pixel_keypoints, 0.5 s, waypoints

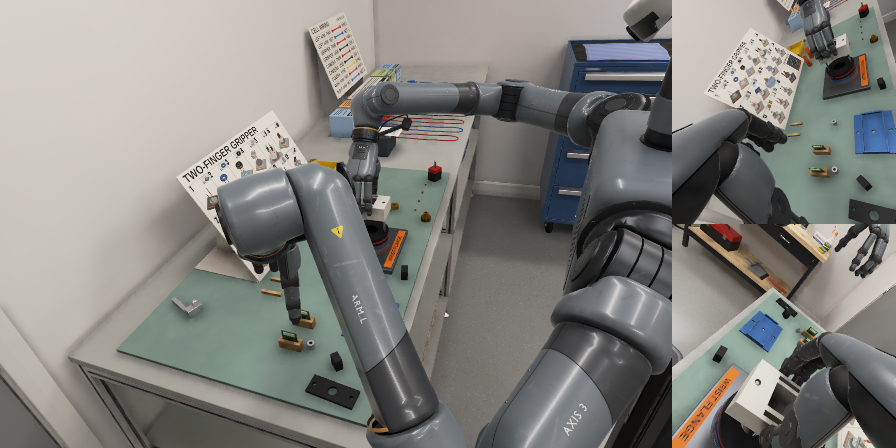R 77 -53 989, 11 83 55, -34 55 -76, 53, tips 17 12 124, 27 81 125, 6 82 125, -16 82 121. L -71 90 612, 9 82 56, 27 52 -81, 96, tips 17 11 122, 29 -103 125, 6 -105 124, -18 -105 121. Base. Camera 660, -9 -83 -55

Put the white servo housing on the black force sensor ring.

R529423527536480519529499532t501521497i499488499m500494499r499497500 L436488500t500500500i500498499m500500500r500500500 B500500500
